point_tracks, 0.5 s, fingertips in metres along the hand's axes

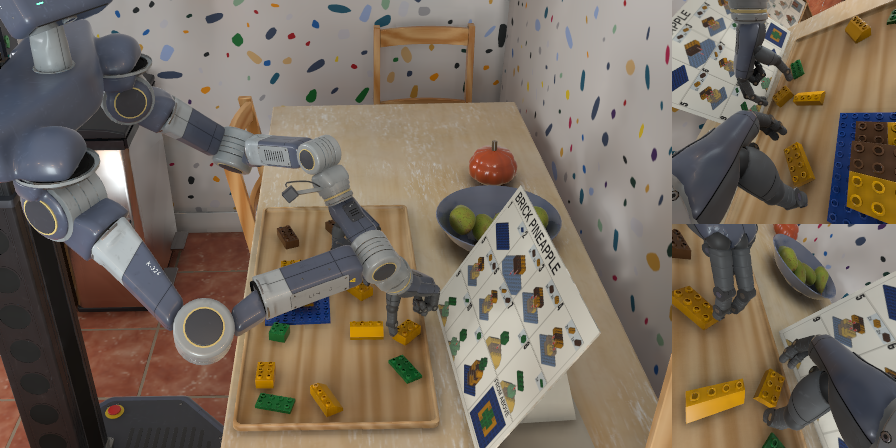R 134 177 1477, 2 84 54, 67 -41 62, 66, tips 15 6 125, 24 87 125, 6 87 125, -10 41 66, -22 39 60. L 34 87 1590, 1 84 54, -68 -39 62, 83, tips 15 2 125, 24 -96 125, 6 -96 125, -10 -40 65, -21 -39 59. Base. Camera 1734, -2 -84 -54
0: (408.0, 264.9, 1.413)
1: (391.9, 328.5, 1.450)
2: (420.2, 306.2, 1.504)
3 thumb: (0.015, 0.006, 0.125)
4 index: (0.024, 0.087, 0.125)
5 middle: (0.006, 0.087, 0.125)
6 ring: (-0.010, 0.041, 0.066)
7 little: (-0.022, 0.039, 0.060)
10: (352.1, 215.7, 1.525)
11: (334.7, 255.2, 1.622)
12: (369.9, 277.1, 1.558)
13 thumb: (0.015, 0.002, 0.125)
14 index: (0.024, -0.096, 0.125)
15 middle: (0.006, -0.096, 0.125)
16 ring: (-0.010, -0.040, 0.065)
17 little: (-0.021, -0.039, 0.059)
base: (0.000, 0.000, 0.000)

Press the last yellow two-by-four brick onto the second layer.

0: (408.0, 265.1, 1.413)
1: (391.8, 328.7, 1.450)
2: (420.2, 306.3, 1.504)
4 index: (0.024, 0.088, 0.125)
5 middle: (0.006, 0.088, 0.125)
6 ring: (-0.010, 0.041, 0.065)
7 little: (-0.021, 0.039, 0.059)
10: (356.3, 222.7, 1.534)
11: (340.4, 261.5, 1.632)
12: (373.6, 284.1, 1.564)
13 thumb: (0.015, 0.003, 0.124)
15 middle: (0.007, -0.096, 0.125)
17 little: (-0.022, -0.039, 0.059)
